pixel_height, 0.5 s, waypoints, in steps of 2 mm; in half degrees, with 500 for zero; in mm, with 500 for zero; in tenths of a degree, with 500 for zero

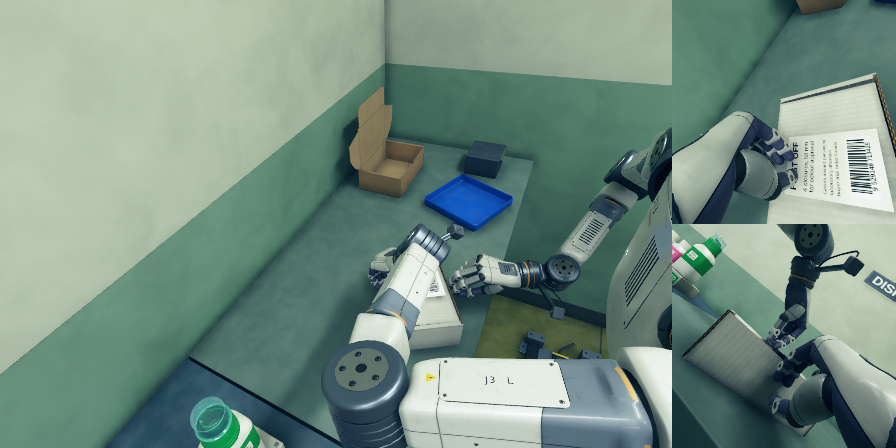R 229 733 594, -75 65 13, -66 -75 -4, 17, tips 15 31 124, 24 62 125, 7 63 125, -10 40 66, -22 39 60. L 80 688 585, 4 100 -4, 53 -5 -85, 11, tips 15 -34 124, 21 -59 126, 4 -62 126, -13 -60 122, -28 -62 109. Base. Camera 1564, -6 64 76, 100 9 0

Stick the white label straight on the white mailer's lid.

R455291412500500499501t500500500i500500500m500500500r500500500l501500499 L403286434498500500506t500500500i500491502m500499501r500501499l500500500 B500499500
